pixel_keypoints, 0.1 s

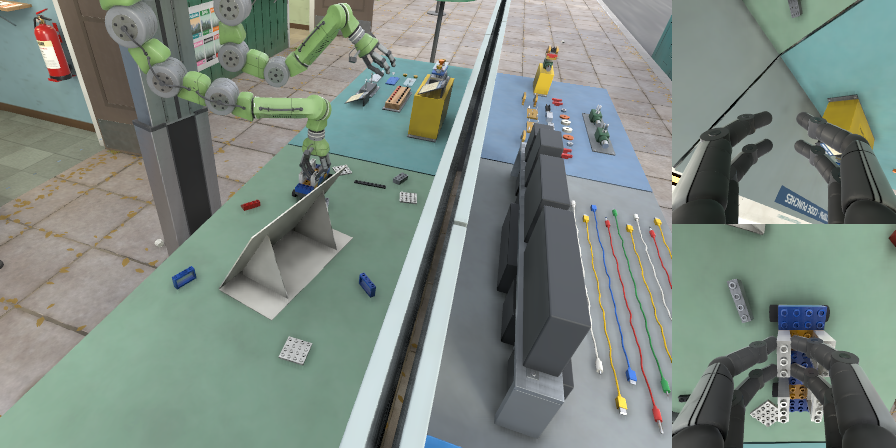R -77 -182 1524, -6 79 61, -95 -24 21, 10, tips 18 -13 146, 18 14 146, -18 12 146, -18 -14 146. L 191 -586 1567, 71 58 40, -40 -13 91, 26, tips 19 21 146, 18 -21 146, -18 -21 147, -18 21 146. Base. Camera 880, 5 -79 -61

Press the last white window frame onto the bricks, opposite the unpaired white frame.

R479382501483427500473423501t500500500i500501500m500501500r500499500 L528231500547269497551266503i500500500m500500500r500500500 B500500500
